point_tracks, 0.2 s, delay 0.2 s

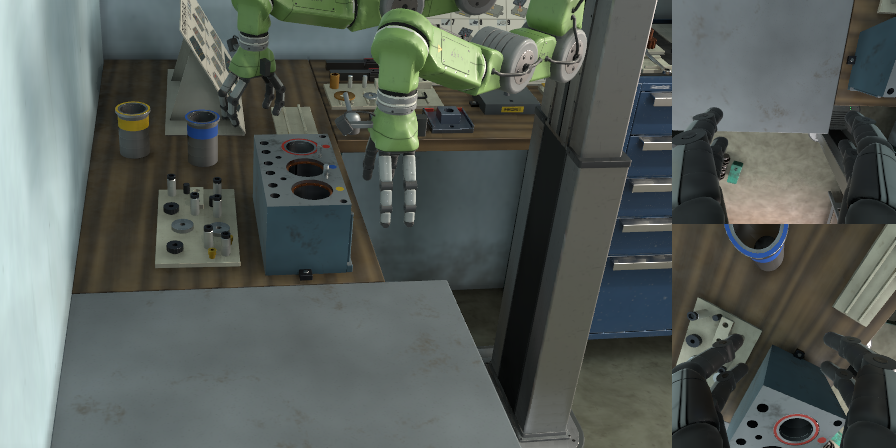R -179 -238 2038, -8 83 54, 78 -29 56, 86, tips 19 -51 146, 18 51 147, -18 51 147, -18 -51 147. L 81 -46 1513, -6 86 51, -15 -51 84, 126, tips 18 74 147, 18 -74 147, -18 -74 147, -18 74 147. Base. Camera 1017, 6 -86 -51
0: (252.1, 58.0, 1.972)
1: (229.1, 116.3, 2.008)
2: (270.6, 105.2, 2.067)
3: (0.019, -0.051, 0.146)
4: (0.018, 0.051, 0.147)
5: (-0.018, 0.051, 0.147)
6: (-0.018, -0.051, 0.147)
10: (393.3, 124.1, 1.452)
11: (377.6, 171.9, 1.575)
12: (396.2, 217.2, 1.451)
13: (0.018, 0.074, 0.147)
14: (0.018, -0.074, 0.147)
15: (-0.018, -0.074, 0.147)
16: (-0.018, 0.074, 0.147)
base: (0.000, 0.000, 0.000)

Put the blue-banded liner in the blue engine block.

0: (221.9, 55.7, 2.037)
1: (201.6, 113.6, 2.066)
2: (234.7, 99.3, 2.141)
10: (393.4, 124.0, 1.452)
11: (377.6, 171.9, 1.575)
12: (396.3, 217.1, 1.451)
